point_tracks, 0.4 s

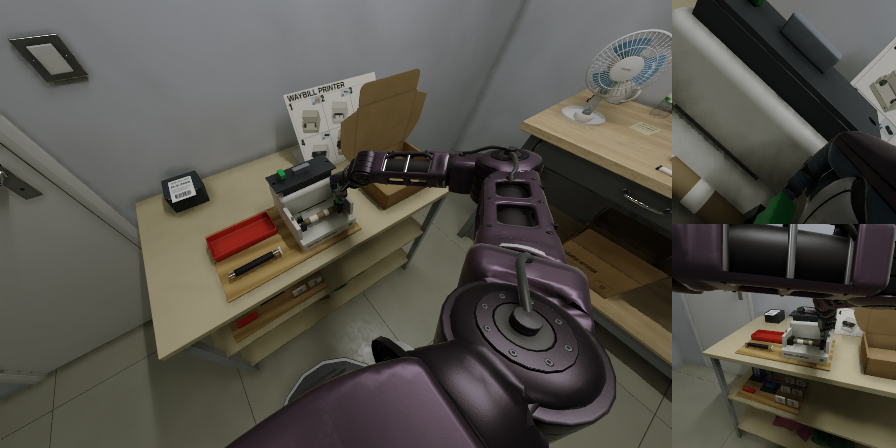R 8 -84 710, 0 61 80, -55 -66 50, 12, tips 13 24 103, 12 60 105, 6 38 53, -9 34 48, -18 35 43. Camera 626, 0 -61 -79
0: (337.9, 165.9, 0.615)
1: (340.4, 199.5, 0.702)
2: (334.7, 193.5, 0.718)
3: (0.013, 0.024, 0.103)
4: (0.012, 0.060, 0.105)
5: (0.006, 0.038, 0.053)
6: (-0.009, 0.034, 0.048)
7: (-0.018, 0.035, 0.043)

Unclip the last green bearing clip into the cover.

0: (337.8, 149.1, 0.573)
1: (339.3, 186.0, 0.664)
2: (335.4, 182.0, 0.674)
3: (0.019, 0.063, 0.081)
4: (0.023, 0.013, 0.074)
6: (-0.009, 0.035, 0.047)
